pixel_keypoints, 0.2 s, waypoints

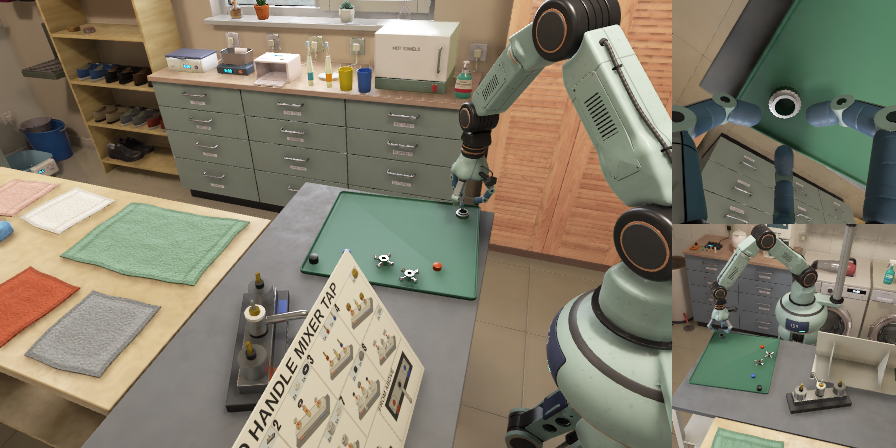R 359 -61 1226, 4 81 59, -98 -7 17, 42, tips 0 -30 133, 25 14 133, -25 15 132. Base. Camera 738, -5 -81 -59

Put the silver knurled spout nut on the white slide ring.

R633409500640467499614465501t500501499i501501500m499500500
